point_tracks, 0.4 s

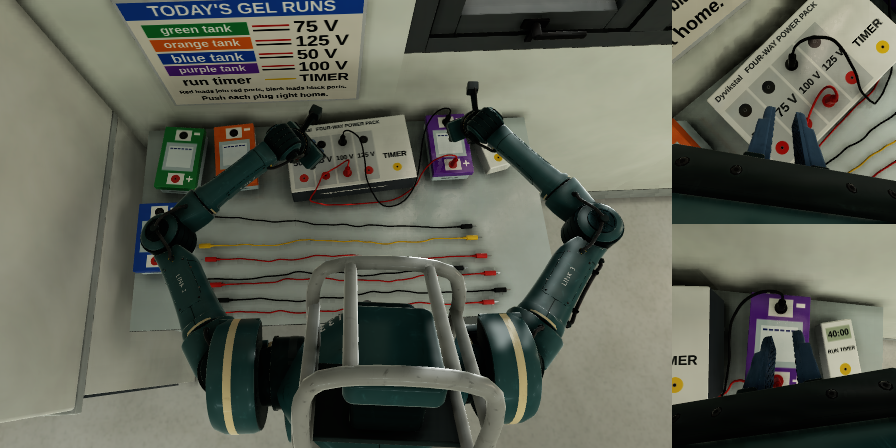R 326 -262 1149, 2 -24 97, 93 -35 -10, 21. L -53 -193 1110, 28 -11 95, 65 75 -10, 21. Base. Camera 1193, 0 -30 -95
0: (472.4, 123.9, 1.033)
1: (451.8, 125.9, 1.151)
2: (466.7, 120.1, 1.147)
10: (297.0, 143.9, 0.996)
11: (319.3, 152.7, 1.108)
12: (308.8, 140.9, 1.113)
base: (0.000, 0.000, 0.000)

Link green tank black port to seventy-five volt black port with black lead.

0: (477.7, 122.7, 0.973)
1: (460.4, 136.0, 1.094)
2: (474.3, 126.1, 1.089)
10: (275.4, 145.2, 0.956)
11: (291.1, 162.5, 1.074)
12: (282.5, 148.7, 1.077)
